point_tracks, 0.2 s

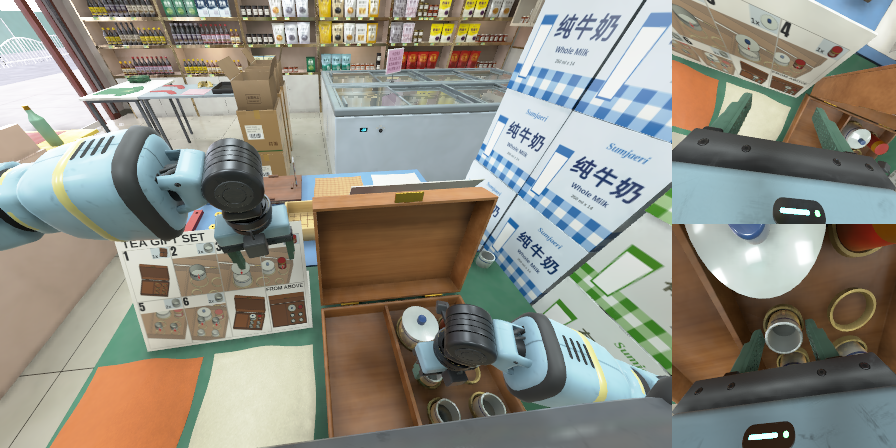R 217 332 507, 0 74 68, 99 -7 8, 58. L -139 67 449, -5 62 79, 96 -18 20, 85. Base. Head -6 42. Camera 631, 0 -74 -67
0: (449.2, 351.2, 0.426)
1: (414.0, 371.8, 0.504)
2: (447.1, 367.6, 0.510)
10: (250.8, 218.6, 0.354)
11: (291.8, 251.1, 0.459)
12: (238.1, 261.9, 0.438)
base: (0.000, 0.000, 0.000)
head: (-0.099, 0.740)

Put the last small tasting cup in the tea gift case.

0: (455.0, 345.5, 0.411)
1: (417.9, 368.0, 0.489)
2: (451.9, 363.5, 0.495)
10: (250.8, 218.5, 0.354)
11: (291.8, 251.0, 0.459)
12: (238.1, 261.8, 0.438)
